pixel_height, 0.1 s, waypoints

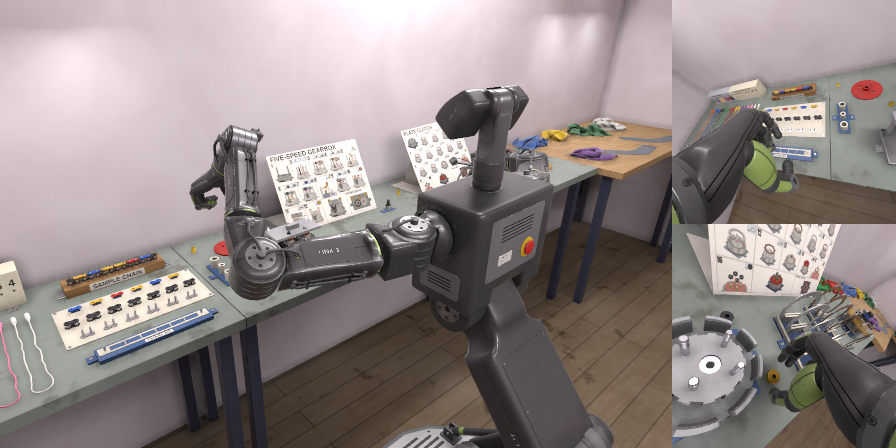R 545 711 1809, 0 100 1, 21 -1 98, 42, tips 15 18 124, 24 75 126, 6 75 125, -10 40 66, -21 39 60. L -284 448 1043, 6 98 17, 94 0 -35, 23, tips 17 -20 107, 16 -73 108, 6 -44 74, -10 -40 66, -22 -39 60. Base. Camera 769, 0 42 91, 100 1 0

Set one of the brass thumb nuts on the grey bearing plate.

R470196052500499500499t500500500m500500500r500500499l500500499 L218211321501500500501t500500500i500500500m500500499l501500499 B500500500
